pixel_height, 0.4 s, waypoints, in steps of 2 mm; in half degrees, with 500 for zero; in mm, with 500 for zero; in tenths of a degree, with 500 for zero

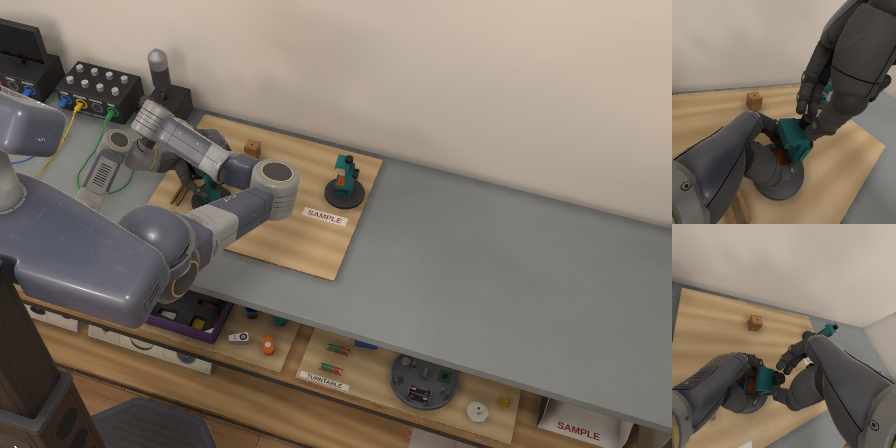R -253 1291 1204, -1 100 0, 83 1 56, 24, tips 15 27 125, 23 66 126, 7 66 125, -10 41 64, -22 40 58. L -259 1374 1208, 63 61 -48, -60 0 -80, 28, tips 16 -26 124, 24 -68 125, 6 -70 125, -10 -43 56, -22 -42 50. Base. Camera 2255, 2 78 63, 100 -3 0

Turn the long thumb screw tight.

R208165482500406500501t500500500i500501500m500500500r500499502l501499502 L209187440500500501486t499480494i498510498m500510496r500500500l501501501 B500500500
